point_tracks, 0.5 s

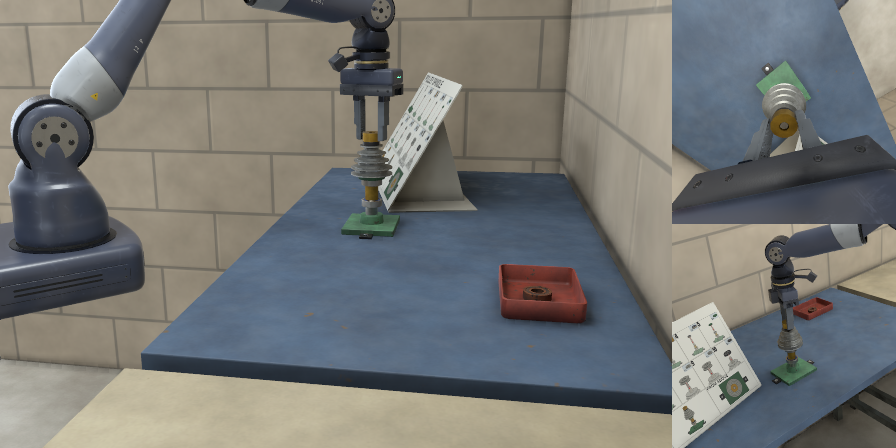R 68 -172 1353, 2 96 27, -86 -13 50, 35. Base. Camera 382, -1 -96 -27
0: (370.4, 68.1, 1.320)
1: (383.5, 133.5, 1.339)
2: (358.0, 131.7, 1.366)
base: (0.000, 0.000, 0.000)

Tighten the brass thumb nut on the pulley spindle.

0: (370.6, 68.0, 1.320)
1: (389.9, 133.9, 1.332)
2: (352.3, 131.2, 1.373)
